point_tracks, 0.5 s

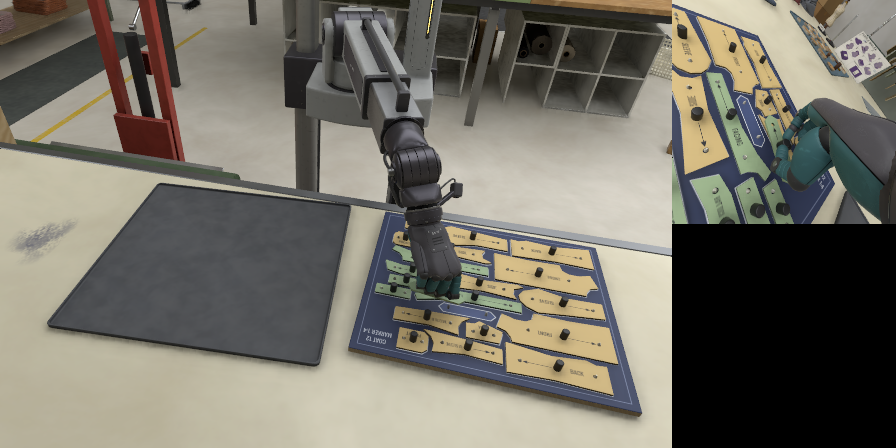R 180 124 865, -6 77 63, 36 60 -71, 0, tips 18 36 104, 19 59 104, 7 33 73, -8 28 66, -17 31 59. Base. Camera 685, 4 -78 -62
0: (447.3, 241.6, 0.789)
1: (431.1, 287.0, 0.872)
2: (436.7, 294.7, 0.858)
3: (0.018, 0.036, 0.104)
4: (0.019, 0.059, 0.104)
5: (0.007, 0.033, 0.073)
6: (-0.008, 0.028, 0.066)
7: (-0.017, 0.031, 0.059)
base: (0.000, 0.000, 0.000)

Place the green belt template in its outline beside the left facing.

0: (482.7, 254.4, 0.793)
1: (462.9, 298.5, 0.875)
2: (470.5, 306.1, 0.862)
3: (0.019, 0.038, 0.102)
4: (0.020, 0.054, 0.102)
6: (-0.008, 0.028, 0.065)
7: (-0.017, 0.031, 0.060)
